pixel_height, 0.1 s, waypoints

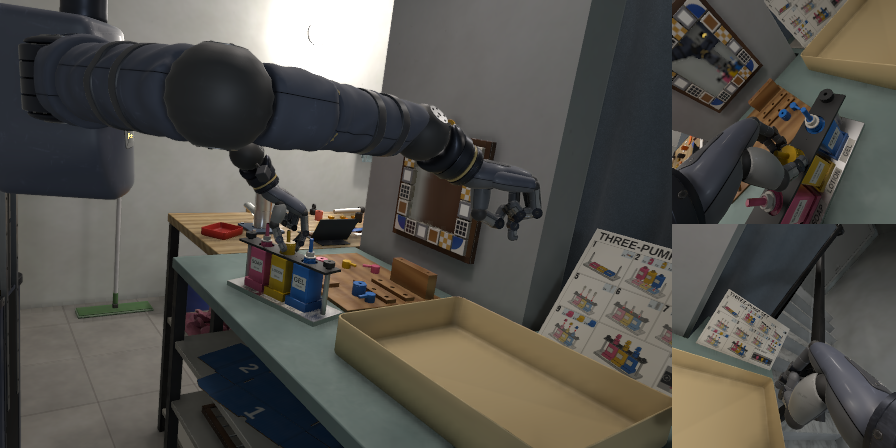R 282 158 777, 41 90 12, 87 -43 23, 0, tips 21 44 80, 18 47 124, 6 44 75, -10 40 66, -22 39 60. L -69 327 1172, 0 100 0, -95 0 -31, 12, tips 39 -34 120, 20 -67 125, 5 -56 121, -10 -41 57, -22 -41 51. Base. Camera 456, 3 22 97, 99 -12 0

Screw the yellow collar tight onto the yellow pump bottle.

R514235295500500500500t500500500i500500500m500500500r500500500l500499500 L286247124500548501488t479487498i502513497m501498501r500500500l500500500 B500500499
